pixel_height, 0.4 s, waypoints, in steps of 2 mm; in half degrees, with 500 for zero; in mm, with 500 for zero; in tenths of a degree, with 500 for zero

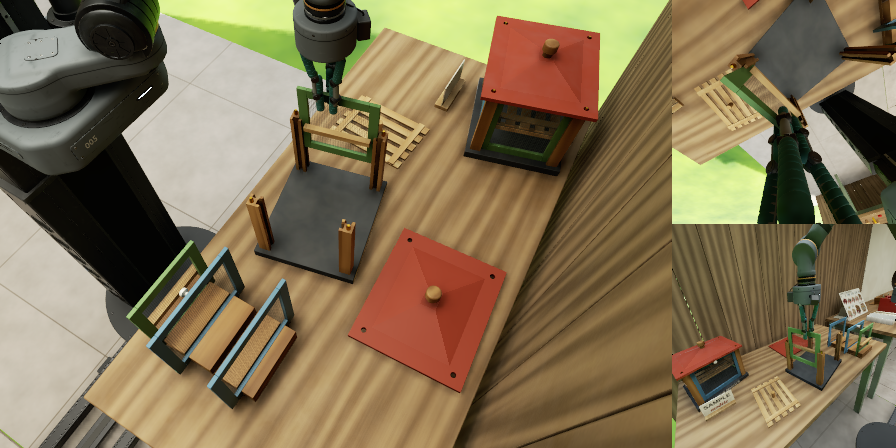R -22 668 663, 0 100 1, -32 1 -95, 13. Base. Camera 1680, -1 86 51, 100 1 0

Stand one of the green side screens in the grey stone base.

R328127471500500499487 B500500500
